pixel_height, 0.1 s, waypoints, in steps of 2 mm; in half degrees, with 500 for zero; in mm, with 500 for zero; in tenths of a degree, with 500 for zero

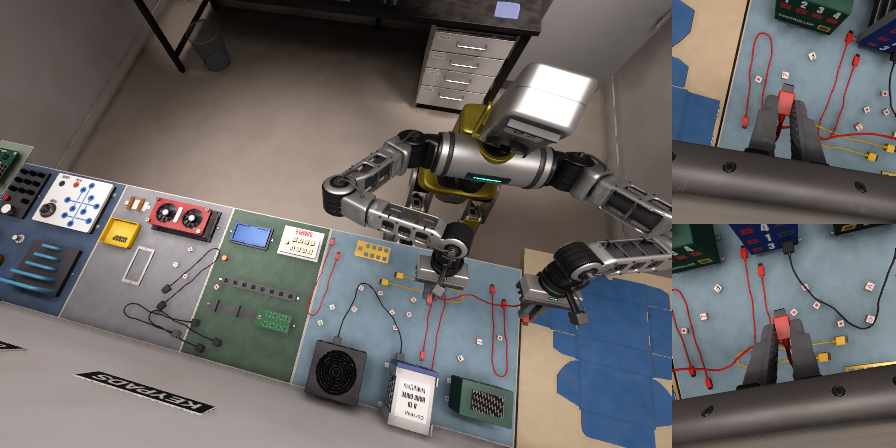R 203 820 102, -9 90 -43, -98 0 21, 14. L 434 815 54, -8 90 -43, -98 0 20, 14. Base. Camera 1935, -5 94 34, 100 5 0

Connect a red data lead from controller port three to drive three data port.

R427327503500498500486 L499342514500500500486 B500500500
